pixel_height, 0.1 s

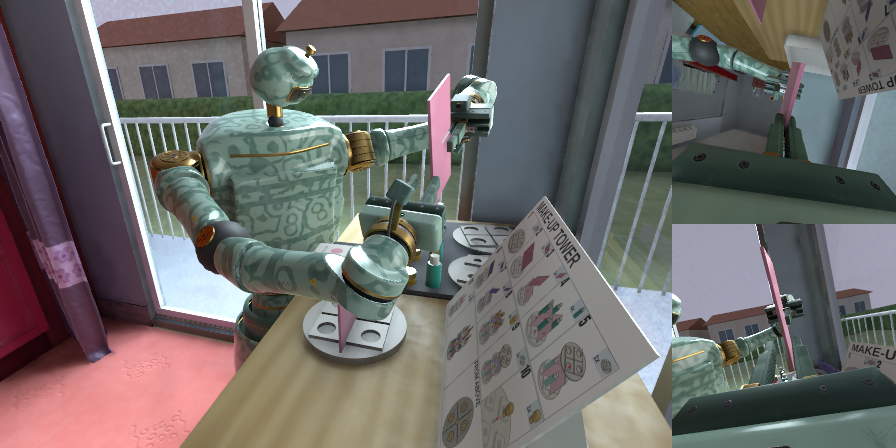R 132 152 539, 48 -34 81, 86 0 -51, 23. L 196 108 645, -48 34 -81, 86 0 -51, 4. Base. Camera 469, -1 37 93, 100 4 0

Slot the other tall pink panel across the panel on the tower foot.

R424182319500500500500 L446143362500500500496 B500500500
